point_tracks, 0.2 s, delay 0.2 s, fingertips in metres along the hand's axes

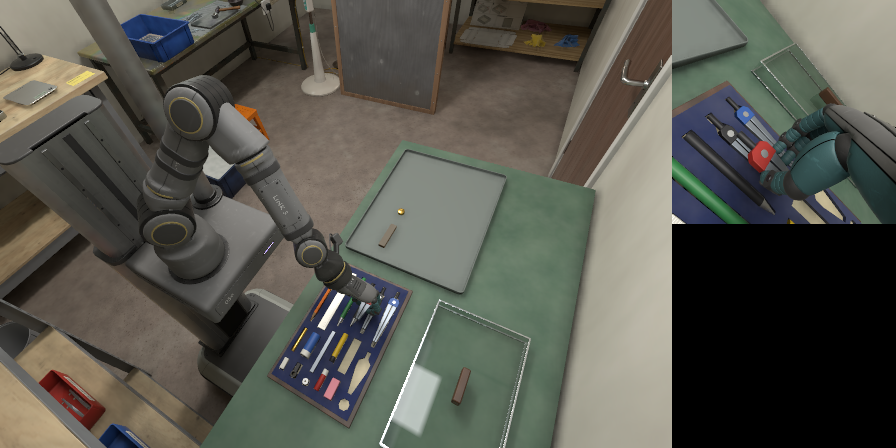R 67 186 788, 11 61 78, 87 32 -37, 18, tips 13 23 104, 18 56 105, 3 52 105. Base. Camera 799, -11 -61 -79
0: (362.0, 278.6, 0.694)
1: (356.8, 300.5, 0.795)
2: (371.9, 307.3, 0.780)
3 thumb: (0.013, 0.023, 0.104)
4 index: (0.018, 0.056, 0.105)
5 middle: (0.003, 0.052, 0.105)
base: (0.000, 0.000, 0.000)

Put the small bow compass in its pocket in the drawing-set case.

0: (356.7, 333.4, 0.634)
1: (354.9, 351.1, 0.732)
2: (364.8, 356.2, 0.724)
3 thumb: (0.013, 0.030, 0.102)
4 index: (0.017, 0.052, 0.104)
5 middle: (0.003, 0.050, 0.104)
